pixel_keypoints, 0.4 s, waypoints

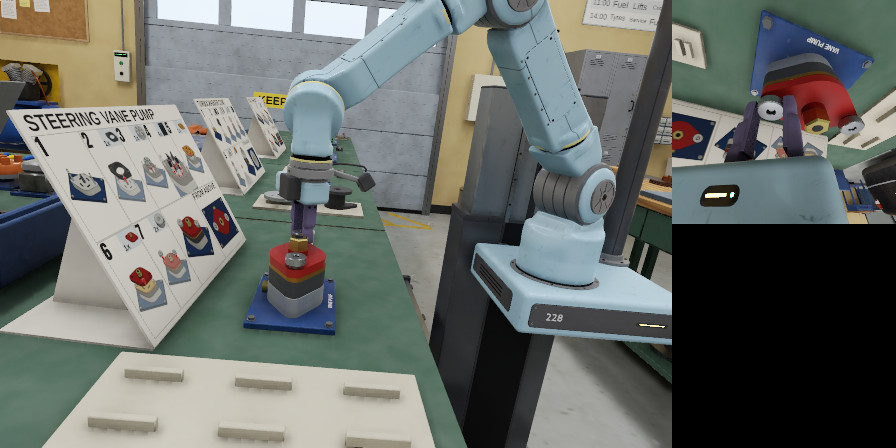R -47 16 693, -9 96 27, 52 27 -81, 27. Camera 312, 9 -96 -28

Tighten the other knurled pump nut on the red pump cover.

R466400498463512485457517513
